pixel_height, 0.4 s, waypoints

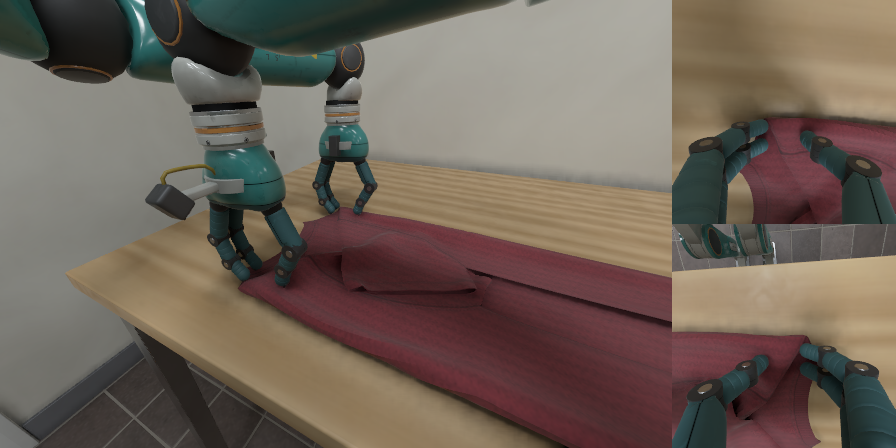R -87 188 231, 5 100 -1, -90 5 43, 34, tips 0 -26 146, 12 25 147, -12 25 147. L 18 192 429, 4 100 -4, 90 -6 -43, 34, tips 0 26 146, 12 -25 147, -12 -25 147. Base. Head 26 29. Camera 218, 0 48 88, 100 0 0

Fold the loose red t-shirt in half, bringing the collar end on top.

R264273023500499500501t500500500i500500500m500500500 L344207020500500499501t500500500i500500500m500501499 B500500500
